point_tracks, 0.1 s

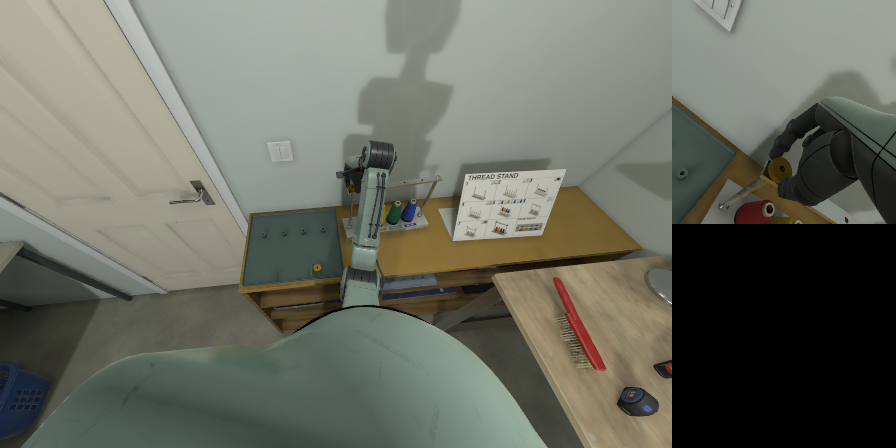R 63 -138 825, -1 57 82, -20 -81 56, 5, tips 5 39 148, 34 74 151, 8 53 84, -13 50 74. Base. Head 24 54. Camera 865, 0 -59 -81
0: (354.6, 159.4, 0.726)
1: (352.9, 188.0, 0.818)
2: (351.3, 183.1, 0.832)
3: (0.005, 0.039, 0.148)
4: (0.034, 0.074, 0.151)
5: (0.008, 0.053, 0.084)
6: (-0.013, 0.050, 0.074)
base: (0.000, 0.000, 0.000)
head: (0.420, 0.937)

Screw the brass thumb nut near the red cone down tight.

0: (354.6, 159.5, 0.727)
1: (352.7, 187.6, 0.820)
2: (351.4, 183.7, 0.831)
3: (0.018, 0.044, 0.146)
4: (0.026, 0.070, 0.148)
6: (-0.013, 0.050, 0.073)
